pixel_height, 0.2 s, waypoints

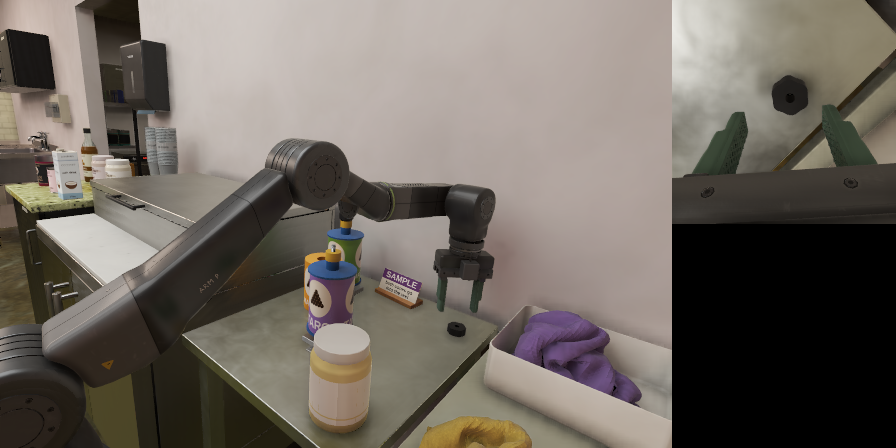R 280 367 734, 0 100 0, 100 0 2, 62. Base. Camera 438, 1 26 97, 100 -4 0

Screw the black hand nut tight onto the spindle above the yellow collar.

R459308062501497500500 B500500500
